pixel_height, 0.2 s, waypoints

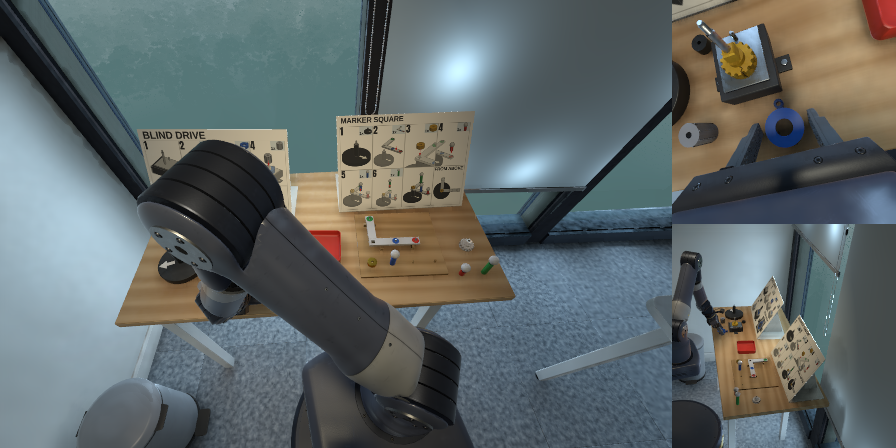R -229 703 319, -5 87 48, 100 1 9, 66. Head -14 52. Camera 719, 0 79 62, 100 0 0

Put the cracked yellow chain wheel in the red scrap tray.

R247285042500500500500
